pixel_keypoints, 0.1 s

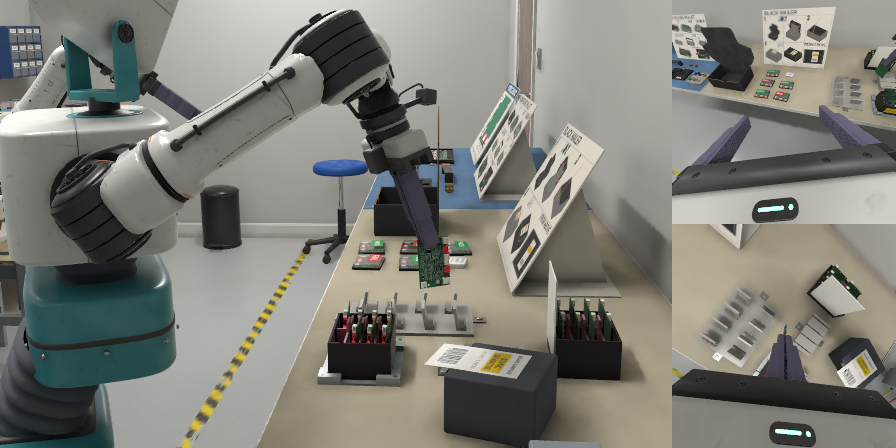R 138 21 1257, 36 91 21, 36 8 -93, 1. L -249 -194 1567, 78 54 33, 26 21 -94, 128. Base. Camera 474, -2 -97 -22

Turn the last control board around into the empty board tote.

R556409498582522487583524490 L313289500 B500500500
